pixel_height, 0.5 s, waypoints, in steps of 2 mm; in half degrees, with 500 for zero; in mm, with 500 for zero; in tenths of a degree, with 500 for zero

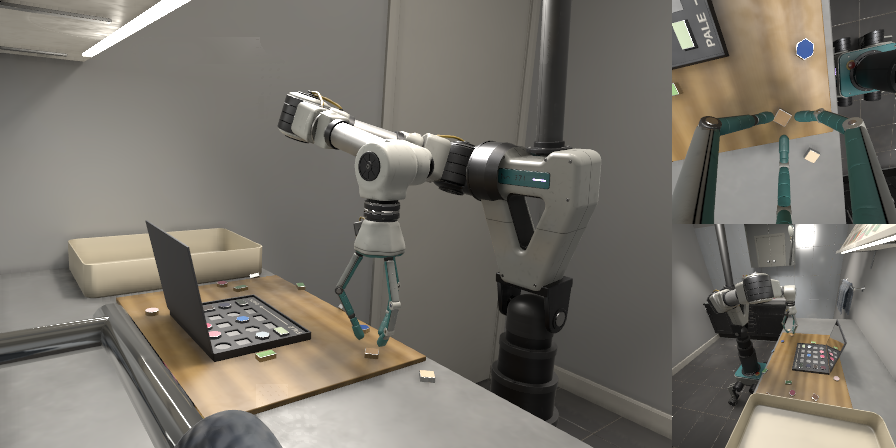R 82 338 806, 0 100 0, 99 0 -12, 34, tips 0 -23 199, 21 12 199, -20 12 199. Base. Camera 1228, 1 18 98, 100 -4 0

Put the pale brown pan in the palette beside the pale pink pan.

R372349431500500500499t500500500i499500500m500500500 B500500500
